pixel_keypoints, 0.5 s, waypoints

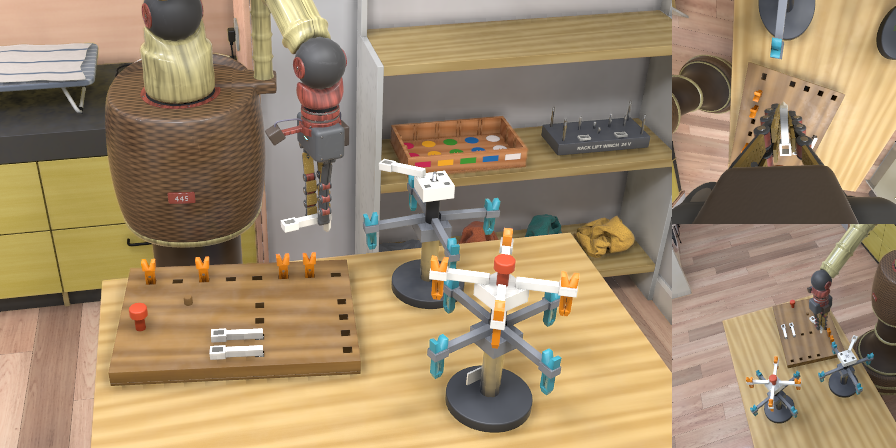R -27 -22 1596, 0 85 53, 41 49 -77, 11. Camera 1059, 0 -84 -54

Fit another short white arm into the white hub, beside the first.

R575312487566403484577409490
